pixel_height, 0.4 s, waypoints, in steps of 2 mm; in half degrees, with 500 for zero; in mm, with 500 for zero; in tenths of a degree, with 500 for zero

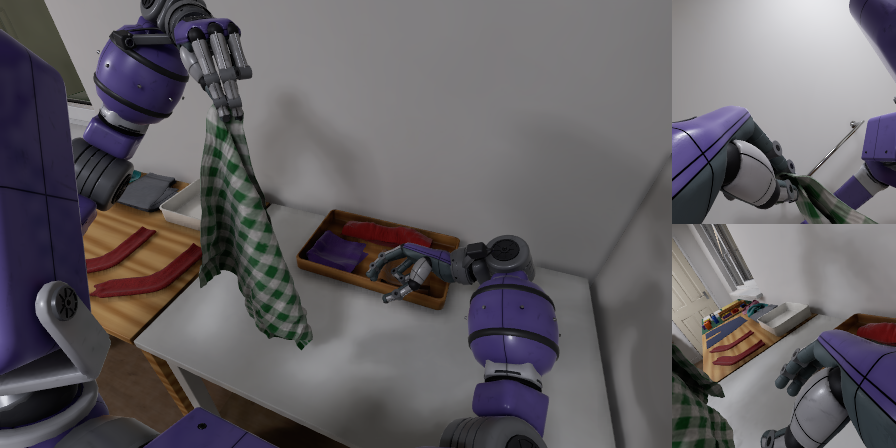R 70 495 450, -80 53 -29, -34 0 94, 45, tips 15 17 124, 24 77 126, 7 77 125, -10 41 66. L -133 146 419, 35 79 -51, -45 61 65, 0, tips 15 -39 125, 23 -49 125, 8 -49 126, -10 -43 56. Base. Camera 1468, -2 61 79, 100 3 0

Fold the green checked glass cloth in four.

R380283486500500500499t500499500i500500500m500499500r500500499 L227110661500500500500t502478492i498507496m497511494r500501501 B501500500
